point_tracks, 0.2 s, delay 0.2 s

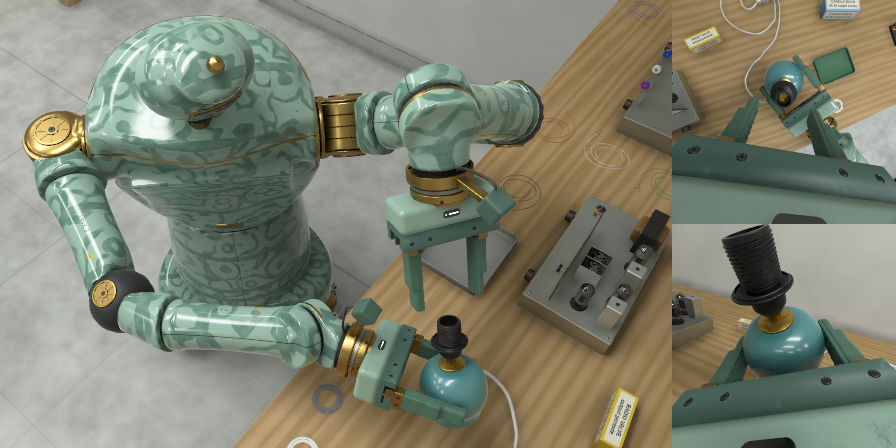R 153 202 755, 93 29 -21, -33 44 -84, 83. L 126 75 698, 13 89 43, -95 23 -20, 62. Camera 839, 1 -61 -80
0: (367.4, 354.8, 0.781)
1: (465.9, 361.1, 0.799)
2: (452.9, 416.9, 0.712)
10: (439.9, 192.4, 0.647)
11: (412.4, 298.5, 0.690)
12: (478.2, 280.1, 0.707)

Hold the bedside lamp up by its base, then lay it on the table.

0: (371.6, 349.0, 0.785)
1: (468.1, 357.7, 0.802)
2: (456.8, 410.4, 0.727)
10: (452.8, 186.6, 0.647)
11: (424.5, 293.1, 0.690)
12: (490.0, 274.9, 0.707)
